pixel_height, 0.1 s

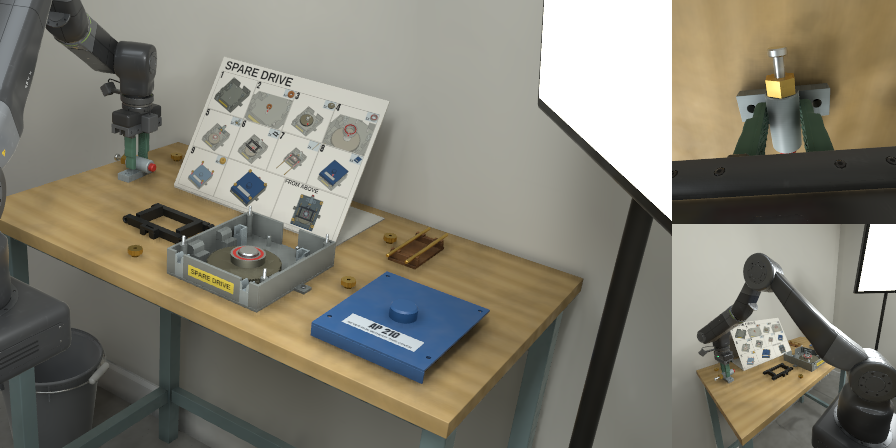R -375 682 1777, 0 100 0, 47 0 89, 29. Base. Camera 716, 4 41 91, 100 -9 0

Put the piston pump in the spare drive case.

R136157040500500500471 B500500500
